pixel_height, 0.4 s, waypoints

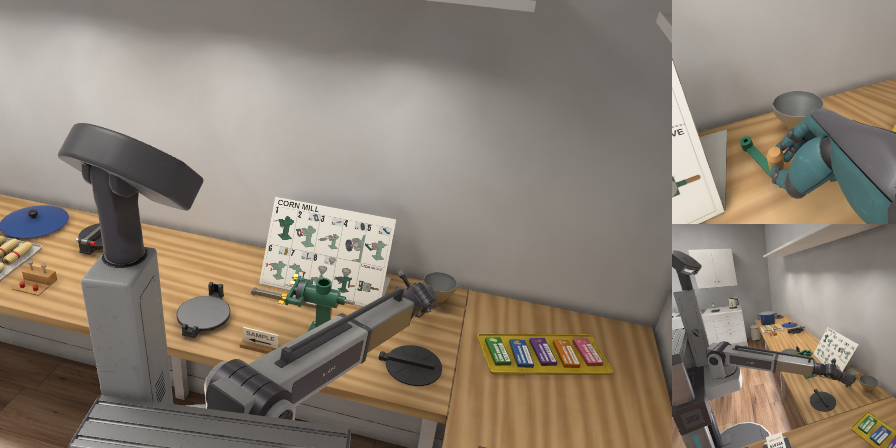R 306 1217 1604, -37 76 53, 83 1 56, 15, tips 14 31 122, 23 63 123, 6 58 121, -8 29 64, -17 32 56. Base. Camera 1285, 3 51 86, 100 -5 0

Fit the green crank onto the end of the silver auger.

R417308069500470500486t503519492i498488497m499493497r500500499l500500501 B500500500
